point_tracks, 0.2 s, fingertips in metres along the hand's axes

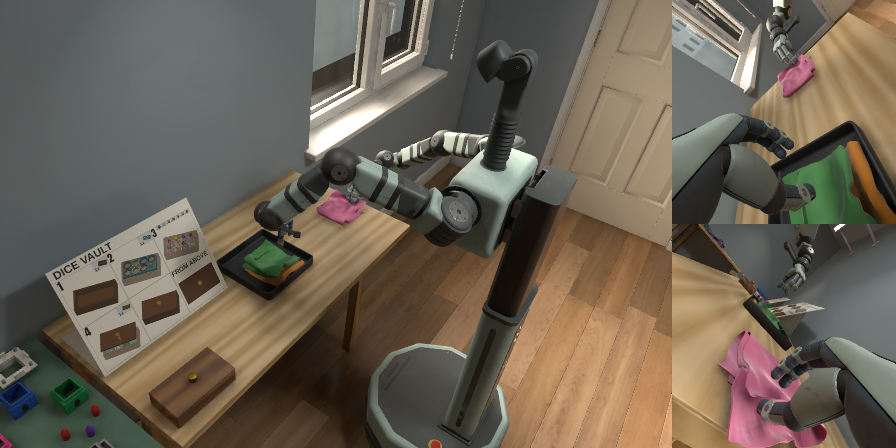R 66 -88 2009, -42 89 20, -56 -8 -83, 23, tips 13 21 105, 20 57 105, 5 58 105, -8 34 55. L -154 42 1631, -6 73 68, -26 65 -72, 40, tips 13 -13 104, 20 -66 105, 5 -66 105, -9 -33 55. Base. Camera 1194, 8 -78 -62
0: (367.1, 169.6, 1.985)
1: (356.2, 199.8, 2.027)
2: (349.9, 198.5, 1.991)
3 thumb: (0.013, 0.021, 0.105)
4 index: (0.020, 0.057, 0.105)
5 middle: (0.005, 0.058, 0.105)
6 ring: (-0.008, 0.034, 0.055)
10: (283.0, 206.8, 1.549)
11: (280.0, 243.7, 1.610)
12: (286.6, 230.3, 1.653)
13 thumb: (0.013, -0.013, 0.104)
14 index: (0.020, -0.066, 0.105)
15 middle: (0.005, -0.066, 0.105)
16 ring: (-0.009, -0.033, 0.055)
base: (0.000, 0.000, 0.000)

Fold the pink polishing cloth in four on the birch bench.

0: (366.8, 169.9, 1.982)
1: (355.9, 200.2, 2.024)
2: (349.6, 198.9, 1.988)
5 middle: (0.005, 0.057, 0.105)
15 middle: (0.005, -0.065, 0.105)
